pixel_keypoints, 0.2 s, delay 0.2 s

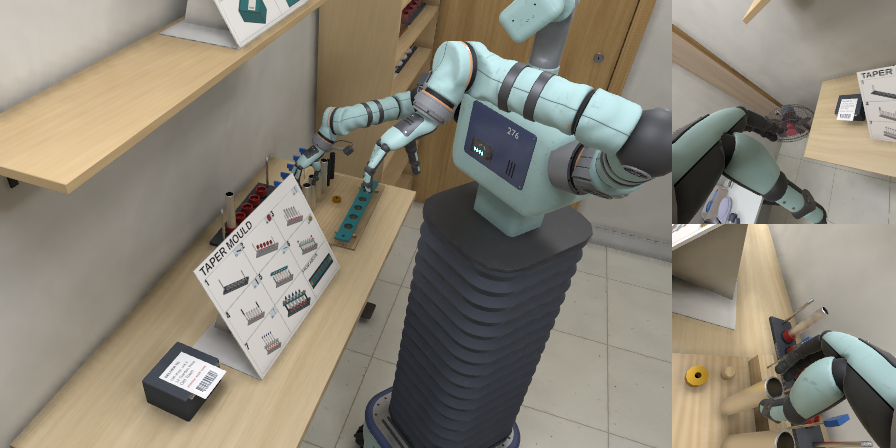R -85 -117 1671, -5 79 61, -89 24 -38, 32, tips 12 17 105, 17 62 106, 3 62 105. L 93 -78 952, -4 79 61, 86 -28 43, 81, tips 13 10 103, 18 -89 104, 3 -90 105. Base. Camera 1067, 5 -79 -61

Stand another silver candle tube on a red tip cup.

R471391505476442503464445506t500506500i500494500m500495500 L563329500 B500500500
